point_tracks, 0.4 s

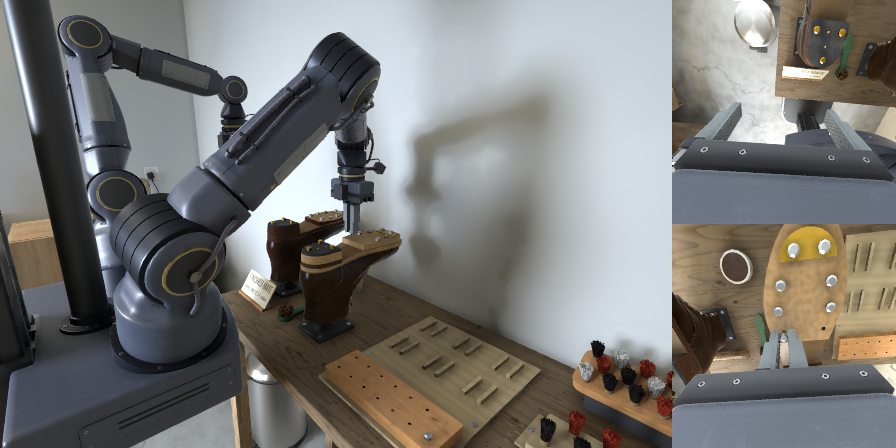R 39 9 890, 0 96 27, 62 21 -75, 10. L -270 -132 978, 0 96 26, 63 20 -75, 110. Base. Camera 473, 0 -96 -27
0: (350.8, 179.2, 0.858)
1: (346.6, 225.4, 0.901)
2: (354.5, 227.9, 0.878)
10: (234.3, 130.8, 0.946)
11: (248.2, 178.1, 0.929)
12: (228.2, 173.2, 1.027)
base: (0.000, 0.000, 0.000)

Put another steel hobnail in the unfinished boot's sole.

0: (350.8, 184.5, 0.861)
1: (347.8, 230.7, 0.901)
2: (353.0, 232.5, 0.886)
10: (234.4, 130.8, 0.947)
11: (248.2, 178.1, 0.930)
12: (228.3, 173.3, 1.027)
